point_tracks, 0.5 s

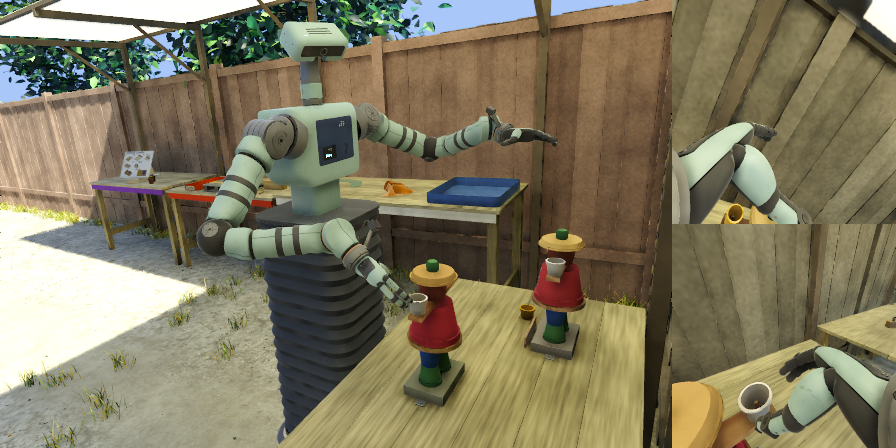R 148 153 970, 77 60 23, 6 29 -95, 57, tips 12 4 105, 18 73 106, 3 74 105. L 545 -226 1237, -22 53 -82, -96 1 26, 81, tips 13 28 93, 18 -106 96, 3 -106 94. Base. Camera 728, -8 -96 -28
0: (361.1, 261.0, 0.942)
1: (398.5, 285.1, 1.006)
2: (405.6, 300.5, 0.933)
3: (0.012, 0.004, 0.105)
4: (0.018, 0.073, 0.106)
5: (0.003, 0.074, 0.105)
10: (522.7, 127.6, 1.336)
11: (509.2, 143.7, 1.251)
12: (547.8, 141.5, 1.224)
13: (0.013, 0.028, 0.093)
14: (0.018, -0.106, 0.096)
15: (0.003, -0.106, 0.094)
base: (0.000, 0.000, 0.000)

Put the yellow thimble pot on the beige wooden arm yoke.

0: (344.0, 259.2, 0.945)
1: (388.0, 282.8, 0.994)
2: (389.6, 298.0, 0.920)
3: (0.013, 0.005, 0.105)
4: (0.018, 0.074, 0.106)
10: (522.6, 127.6, 1.336)
11: (509.2, 143.7, 1.251)
12: (547.8, 141.5, 1.224)
13: (0.013, 0.027, 0.093)
14: (0.018, -0.108, 0.092)
15: (0.004, -0.107, 0.094)
